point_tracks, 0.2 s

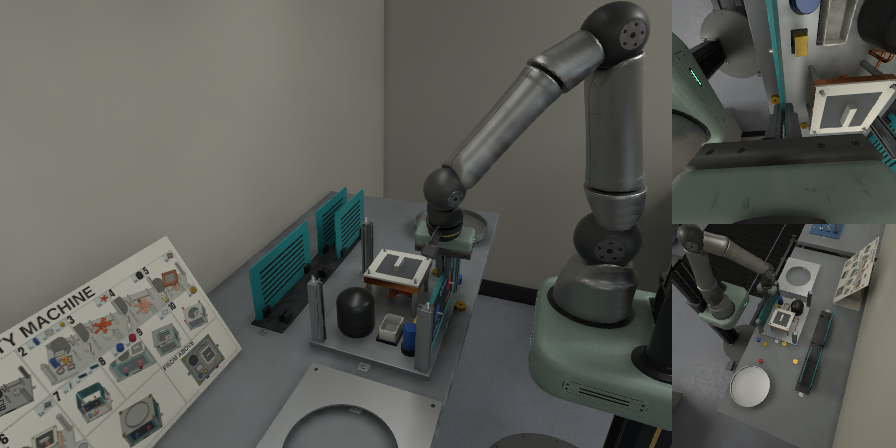R 234 104 922, 16 75 64, -91 -15 40, 4. Base. Camera 671, -5 -89 -44
0: (443.4, 229.9, 0.846)
1: (448.9, 272.2, 0.917)
2: (437.8, 270.1, 0.927)
base: (0.000, 0.000, 0.000)

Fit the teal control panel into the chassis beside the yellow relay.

0: (443.2, 229.7, 0.848)
1: (452.1, 272.9, 0.916)
2: (434.1, 269.5, 0.932)
